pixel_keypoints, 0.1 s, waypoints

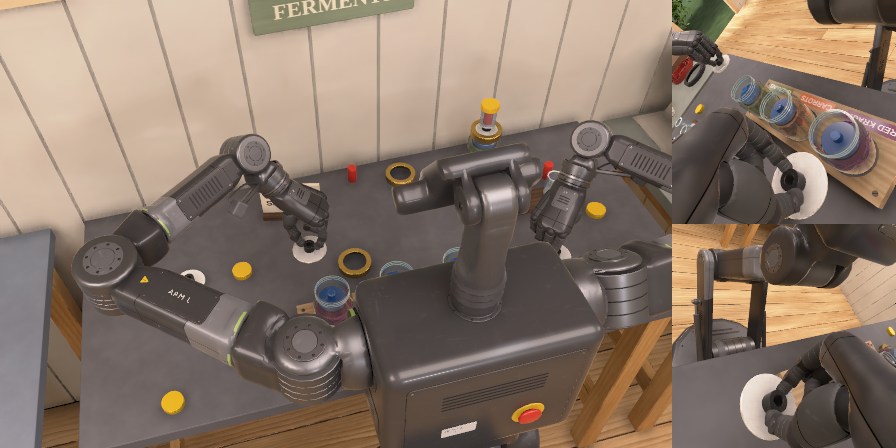R 425 48 1247, 5 66 75, -58 63 -52, 7, tips 15 32 124, 15 64 125, 7 45 63, -10 42 57, -22 42 51. L -51 36 1225, 5 66 75, -97 -16 20, 8, tips 15 -30 124, 15 -62 126, 7 -45 63, -10 -42 56, -22 -42 51. Base. Camera 1134, -5 -66 -75

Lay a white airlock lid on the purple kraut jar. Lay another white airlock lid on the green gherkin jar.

R710467493700527492694536495t501510497i502489497m500500500r500500500l500500500 L477479481477543482488545483t501486496i502514496m500500500r500501501l501501500 B500500500
